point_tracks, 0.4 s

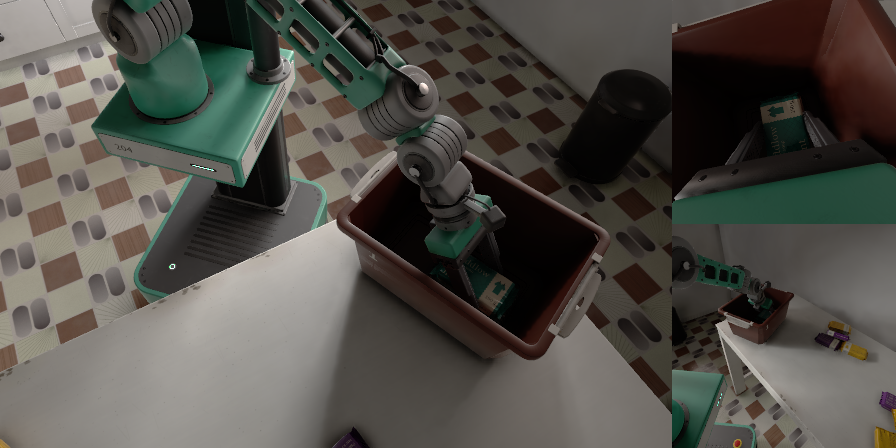R 235 97 785, 41 74 53, -64 65 -41, 65. Camera 769, 1 -54 -84
0: (460.5, 228.1, 0.722)
1: (494.5, 264.8, 0.803)
2: (467.3, 302.1, 0.767)

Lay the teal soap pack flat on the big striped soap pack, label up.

0: (460.4, 229.3, 0.724)
1: (497.4, 262.0, 0.809)
2: (464.1, 307.4, 0.766)
